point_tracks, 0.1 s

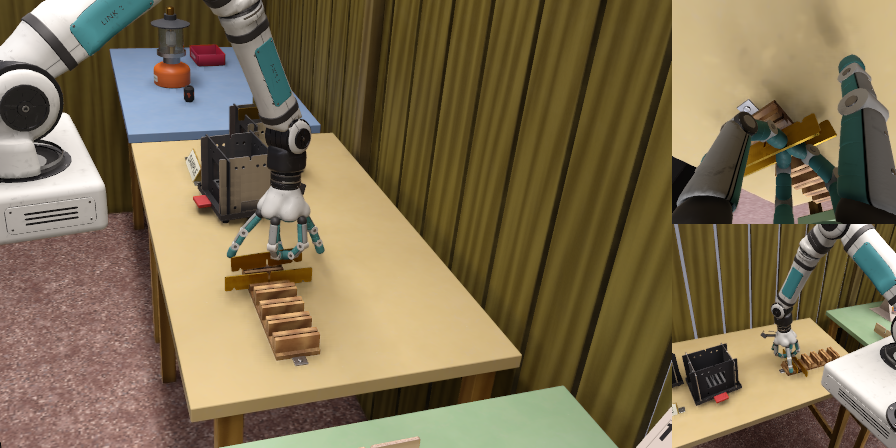R -111 67 1503, -8 94 32, 34 33 -88, 1, tips 0 -8 132, 94 -31 143, 5 7 133, -6 7 133, -94 -31 143. Base. Camera 1637, 7 -88 -47
0: (283.3, 199.3, 1.464)
1: (278.4, 254.0, 1.512)
2: (281.3, 257.9, 1.493)
3: (0.000, -0.008, 0.132)
4: (0.094, -0.031, 0.143)
5: (0.005, 0.007, 0.133)
6: (-0.006, 0.007, 0.133)
7: (-0.094, -0.031, 0.143)
base: (0.000, 0.000, 0.000)

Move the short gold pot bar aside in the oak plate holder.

0: (283.6, 199.9, 1.467)
1: (277.4, 253.1, 1.520)
2: (280.5, 258.0, 1.499)
3: (0.000, 0.009, 0.116)
4: (0.094, -0.030, 0.144)
5: (-0.007, -0.009, 0.114)
6: (0.006, -0.009, 0.115)
7: (-0.091, -0.029, 0.144)
